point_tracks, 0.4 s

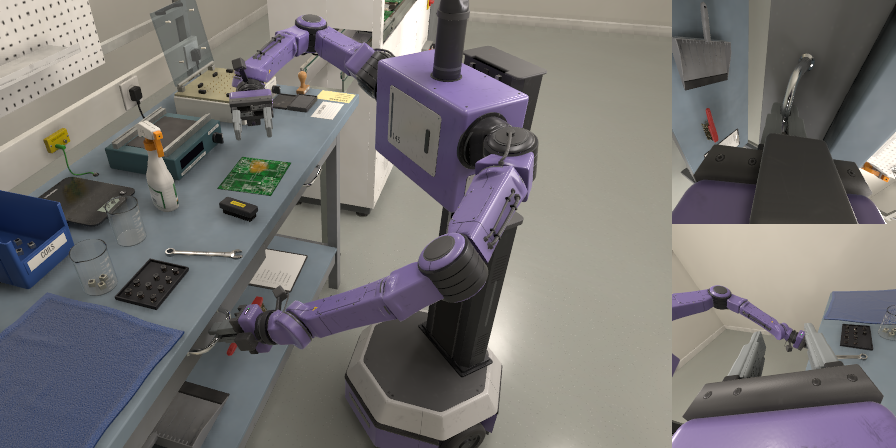R -180 -204 1146, 15 73 -67, -99 11 -10, 56. L -252 232 1126, -86 17 48, -40 -80 -44, 11. Camera 907, -1 -80 -60
0: (250.2, 98.4, 1.226)
1: (269.8, 128.0, 1.149)
2: (234.8, 131.3, 1.142)
10: (262.0, 327.2, 1.069)
11: (213.8, 326.1, 1.119)
12: (221.2, 336.6, 1.133)

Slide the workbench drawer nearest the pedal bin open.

0: (265.3, 134.1, 1.179)
1: (258.2, 176.9, 1.106)
2: (227.6, 172.1, 1.133)
10: (320.0, 342.5, 1.036)
11: (269.0, 343.0, 1.089)
12: (273.4, 349.7, 1.098)
